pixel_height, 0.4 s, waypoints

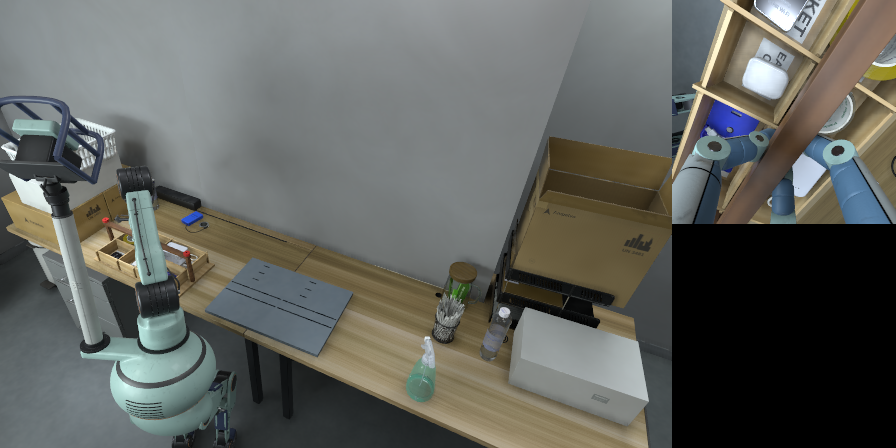R -772 1198 1438, 0 100 0, 45 0 89, 0, tips 0 -13 145, 5 1 144, -4 1 145. Base. Camera 1329, 2 60 80, 100 -4 0

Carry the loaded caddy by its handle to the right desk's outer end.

R147236147500499500540t500528480i467482466m535480463 B500500500
